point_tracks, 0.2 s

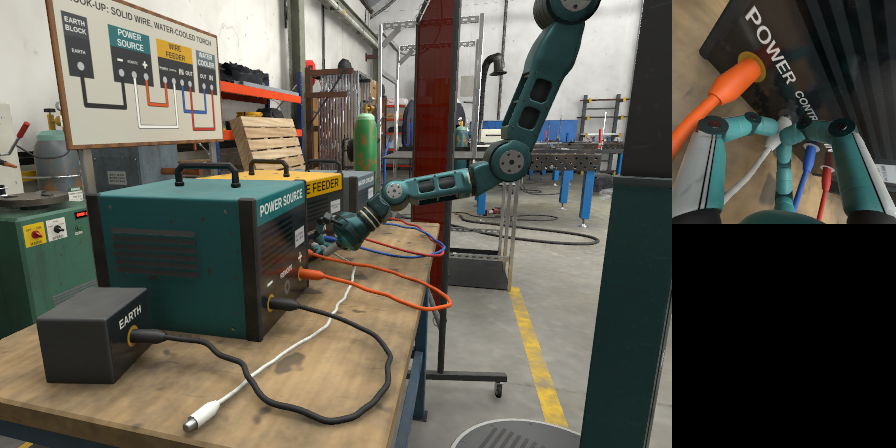R -48 54 1110, -74 34 59, 29 -62 73, 9, tips 0 -17 139, 3 2 131, -15 9 138. Base. Camera 344, -1 -98 -22
0: (351.7, 228.6, 1.040)
1: (315.0, 247.6, 1.100)
2: (318.5, 240.3, 1.121)
3: (0.000, -0.017, 0.139)
4: (0.003, 0.002, 0.131)
5: (-0.015, 0.009, 0.138)
base: (0.000, 0.000, 0.000)

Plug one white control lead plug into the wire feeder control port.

0: (351.4, 229.0, 1.041)
1: (315.1, 246.3, 1.104)
2: (317.6, 241.3, 1.119)
3: (0.000, -0.008, 0.132)
4: (0.004, 0.003, 0.132)
5: (-0.004, 0.003, 0.130)
